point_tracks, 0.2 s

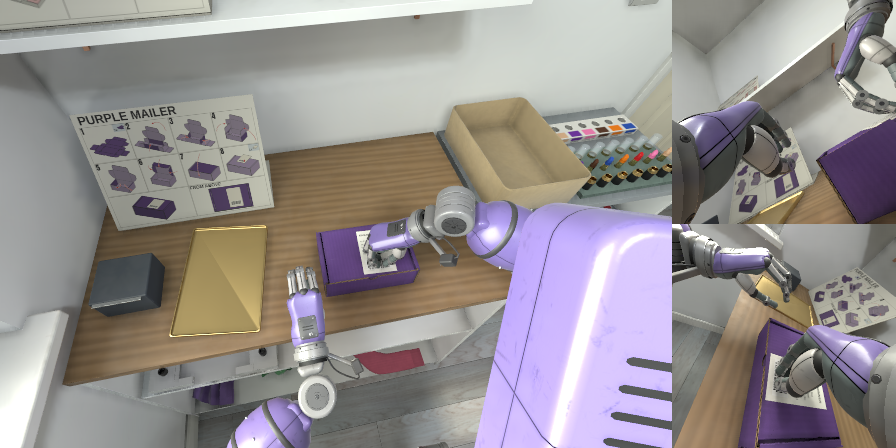R 105 86 749, 0 57 82, -99 -14 9, 4, tips 15 37 124, 21 57 125, 4 56 125, -12 57 122. L -62 117 704, -18 -50 85, 8 85 52, 18, tips 15 -30 125, 21 -63 125, 4 -63 126, -12 -64 122. Base. Camera 1548, 0 -57 -82
0: (388.5, 231.9, 0.650)
1: (386.6, 261.6, 0.748)
2: (376.0, 260.0, 0.750)
3: (0.015, 0.037, 0.124)
4: (0.021, 0.057, 0.125)
5: (0.004, 0.056, 0.125)
6: (-0.012, 0.057, 0.122)
10: (313.3, 319.9, 0.603)
11: (307.1, 284.5, 0.714)
12: (304.8, 270.9, 0.694)
13: (0.015, -0.030, 0.125)
14: (0.021, -0.063, 0.125)
15: (0.004, -0.063, 0.126)
16: (-0.012, -0.064, 0.122)
base: (0.000, 0.000, 0.000)

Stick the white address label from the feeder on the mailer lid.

0: (389.0, 230.5, 0.647)
1: (387.7, 260.7, 0.744)
2: (375.9, 259.0, 0.747)
3: (0.015, 0.034, 0.124)
4: (0.021, 0.060, 0.125)
5: (0.005, 0.060, 0.125)
6: (-0.012, 0.060, 0.122)
10: (313.2, 319.6, 0.603)
11: (307.1, 284.4, 0.714)
12: (304.8, 270.7, 0.695)
15: (0.004, -0.063, 0.125)
